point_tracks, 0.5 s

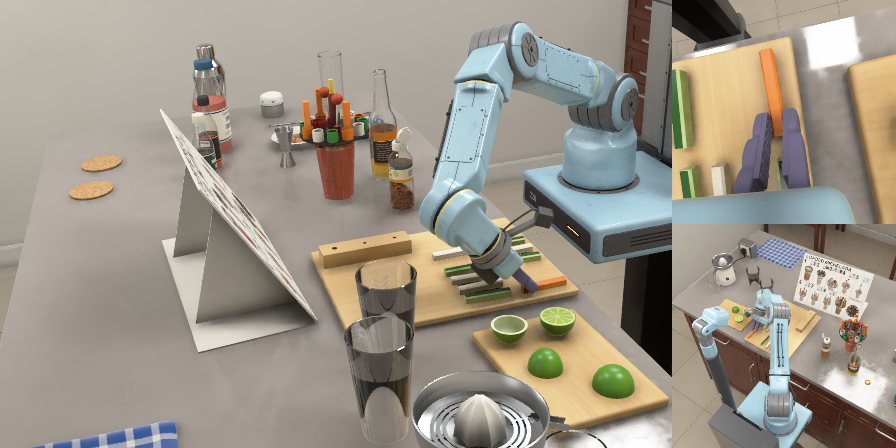R 304 94 1327, 69 57 45, 25 39 -88, 11. Base. Camera 714, -8 -90 -43
0: (481.4, 239.5, 1.273)
1: (523.2, 277.9, 1.341)
2: (532.1, 286.9, 1.313)
base: (0.000, 0.000, 0.000)

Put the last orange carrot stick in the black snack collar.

0: (473.6, 192.3, 1.278)
1: (507.4, 241.7, 1.345)
2: (515.4, 248.2, 1.321)
